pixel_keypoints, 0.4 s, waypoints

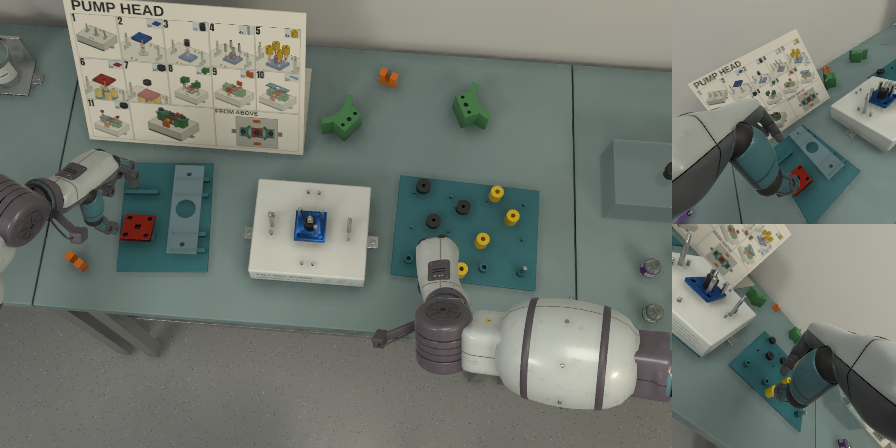R 180 85 1357, 24 18 95, -3 -98 19, 7, tips 21 39 153, 24 77 155, 9 55 93. L -365 -36 1356, 19 37 91, -32 90 -30, 43, tips 21 -15 153, 21 -101 154, 8 -55 93. Base. Camera 1437, 1 -32 -95

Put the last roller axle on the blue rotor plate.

R671551510670566512663546511t500500501i500500500m500500500 L253421500279493499295440500t500500500i500500500m500500500 B500500500
